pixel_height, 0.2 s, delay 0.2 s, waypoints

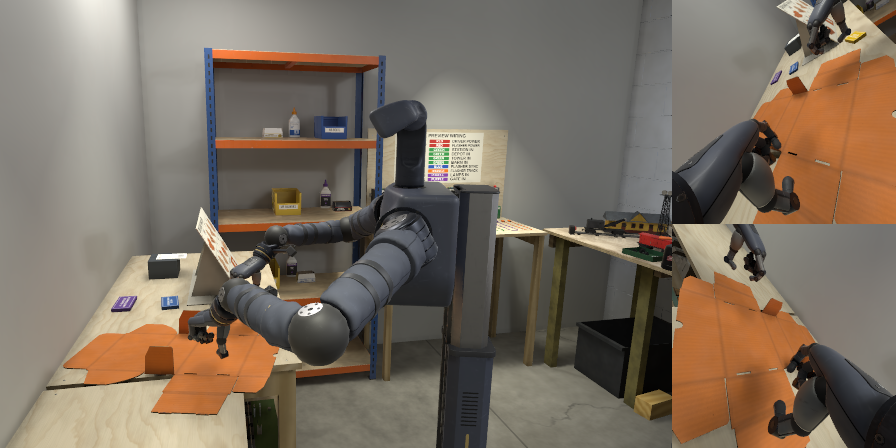R -268 523 1410, -13 98 -12, -69 -18 -70, 28, tips 16 17 106, 16 77 107, 7 43 74, -10 41 66, -21 39 60. L -282 523 1085, -13 98 12, 67 18 -72, 28, tips 16 -17 107, 16 -76 108, 6 -43 75, -10 -40 67, -21 -40 59. Base. Camera 607, 0 20 98, 100 -1 0

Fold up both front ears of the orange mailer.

R255307058504499495501t500499500m499500501r500499500l500500500 L225363058497504496501t501501500i500500500m500499500r500500499l500500500 B500500500
